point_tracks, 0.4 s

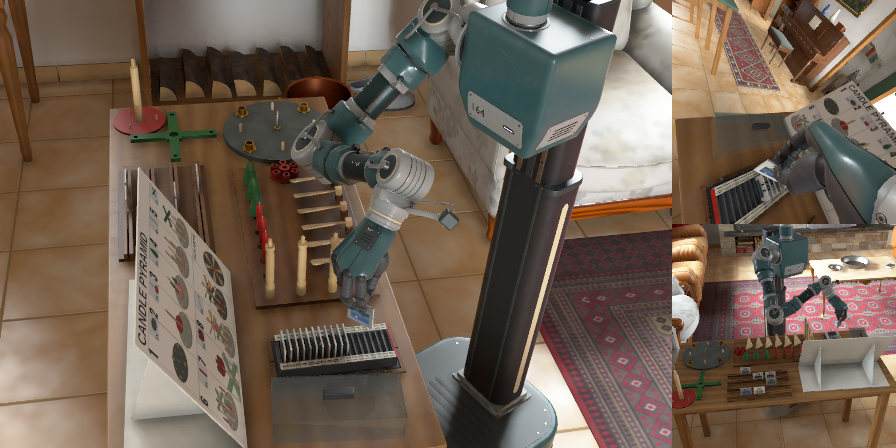R 42 128 1434, -9 80 60, -62 43 -66, 0, tips 15 38 124, 24 52 126, 7 53 125, -10 43 56, -22 42 51. Base. Camera 1155, 5 -78 -63
0: (368.2, 243.7, 1.362)
1: (363.9, 297.6, 1.440)
2: (356.7, 303.5, 1.427)
3: (0.015, 0.038, 0.124)
4: (0.024, 0.052, 0.126)
5: (0.007, 0.053, 0.125)
6: (-0.010, 0.043, 0.056)
7: (-0.022, 0.042, 0.051)
base: (0.000, 0.000, 0.000)

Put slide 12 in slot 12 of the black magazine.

0: (367.1, 245.8, 1.371)
1: (363.5, 299.6, 1.449)
2: (352.9, 302.4, 1.441)
3: (0.015, 0.047, 0.121)
4: (0.023, 0.048, 0.124)
5: (0.006, 0.050, 0.124)
6: (-0.010, 0.044, 0.055)
7: (-0.021, 0.041, 0.052)
